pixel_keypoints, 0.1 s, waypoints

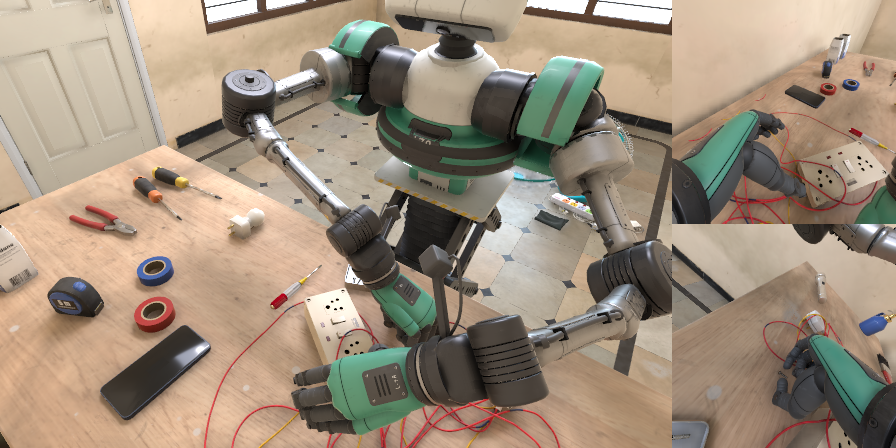R 122 187 665, -1 78 62, 86 32 -39, 6, tips 17 32 106, 18 63 108, 7 43 74, -10 40 66, -21 39 59. L 7 187 508, -21 31 93, 94 -21 28, 92, tips 15 7 124, 21 -101 125, 4 -100 125, -12 -101 121, -28 -100 105. Camera 562, 1 -78 -63

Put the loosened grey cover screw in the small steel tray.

R581598510563665509578675509t500500500i500500500m500500500r500500499l499500500 L531724500542699499465738501t500500500i500501500m500500500r500500500l500500501
